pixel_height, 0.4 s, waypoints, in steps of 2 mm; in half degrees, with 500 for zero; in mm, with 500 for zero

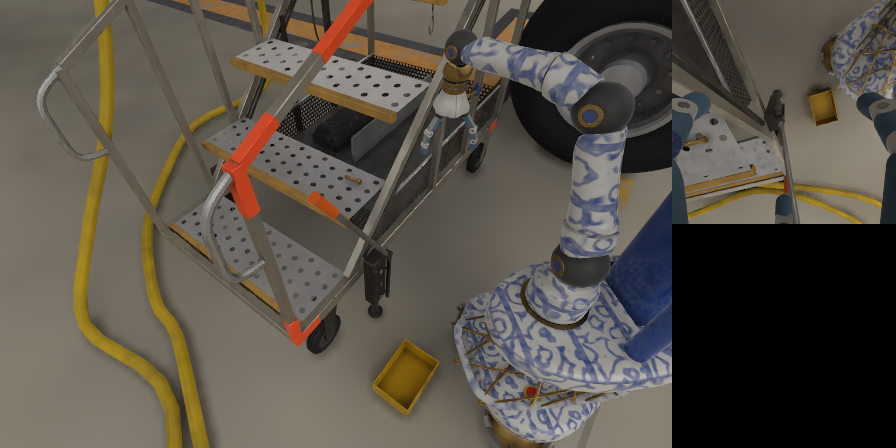R 251 639 871, -1 100 1, 4 1 -100, 135, tips 0 -76 147, 65 38 147, -65 38 147. Camera 1483, -6 74 67, 100 8 0

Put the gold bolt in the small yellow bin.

R418146404505523507469t500511500i484490500m516491500
